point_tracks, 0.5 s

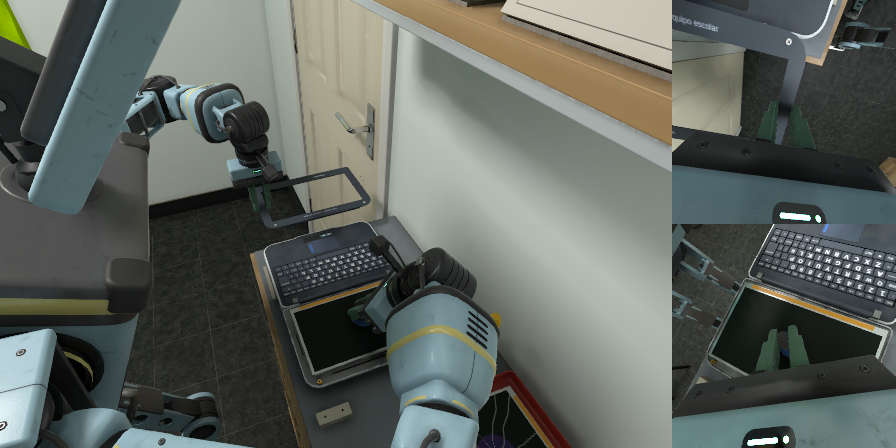R 41 152 726, -51 35 78, 57 -54 62, 13. L -175 -47 953, 3 76 65, -94 25 -25, 17. Base. Camera 663, -3 -76 -65
0: (400.6, 293.2, 0.631)
1: (352.9, 314.2, 0.715)
2: (362.9, 301.6, 0.736)
10: (252.6, 159.2, 0.876)
11: (253.0, 205.1, 0.949)
12: (268.6, 201.4, 0.958)
base: (0.000, 0.000, 0.000)

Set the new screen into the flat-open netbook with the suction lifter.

0: (400.3, 297.1, 0.631)
1: (355.0, 314.6, 0.720)
2: (361.1, 307.1, 0.732)
10: (252.6, 159.3, 0.876)
11: (256.7, 204.3, 0.951)
12: (265.1, 202.3, 0.956)
